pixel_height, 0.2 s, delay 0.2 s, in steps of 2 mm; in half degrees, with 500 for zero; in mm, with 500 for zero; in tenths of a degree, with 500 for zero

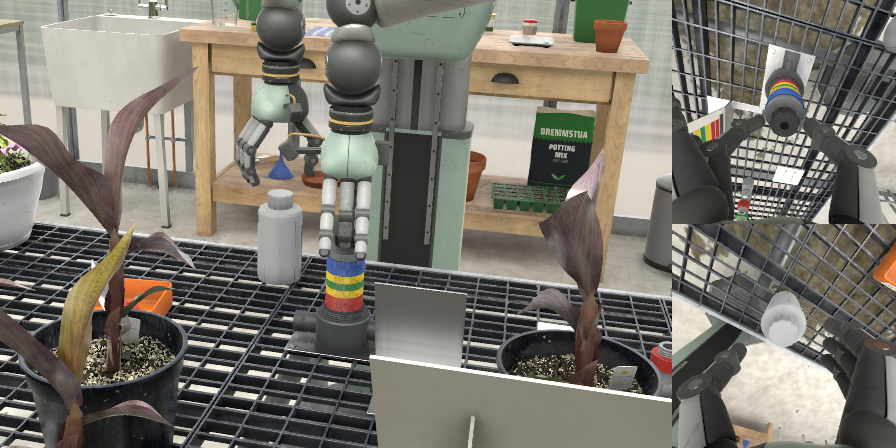R -78 393 1322, 1 100 1, -92 1 -39, 86, tips 0 -52 145, 23 51 147, 0 51 147, -23 51 147. L 30 412 1091, 0 100 0, 7 0 100, 42, tips 0 31 145, 23 -103 129, 0 -29 147, -23 -98 133. Base. Camera 1337, 1 34 94, 100 -4 0

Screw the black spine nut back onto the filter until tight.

R279169472500500500501t500500500i500500500m500500500r500499500 L346231462500490500501t500500500i500501501m500500500r500496496 B500500500
